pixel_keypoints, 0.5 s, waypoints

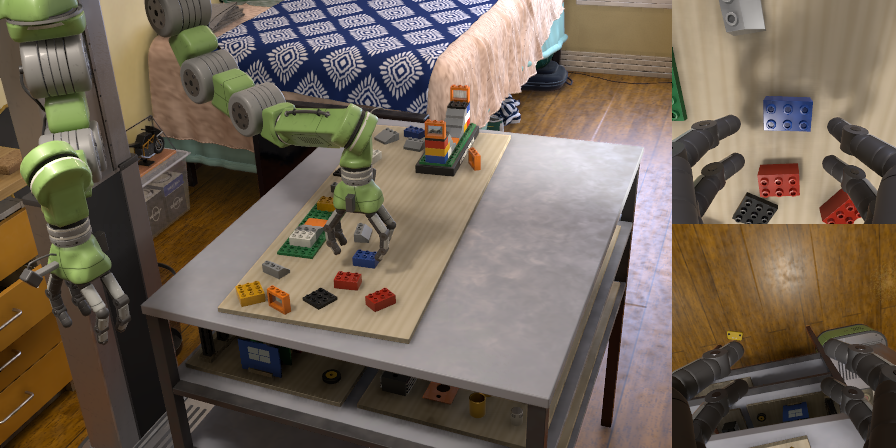R -373 150 1329, 7 87 48, -80 -23 55, 66, tips 18 -41 146, 18 41 146, -18 41 146, -18 -41 146. L 49 45 1708, 6 87 49, 93 13 -35, 72, tips 18 44 147, 18 -44 146, -18 -43 146, -18 43 146. Base. Camera 923, -7 -87 -48

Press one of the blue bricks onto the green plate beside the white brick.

R241545500278657499239631501t500500500i500500500m500501500r500499500 L522460503545545503505537502t500497500i500503500m500503500r500497500 B500500500
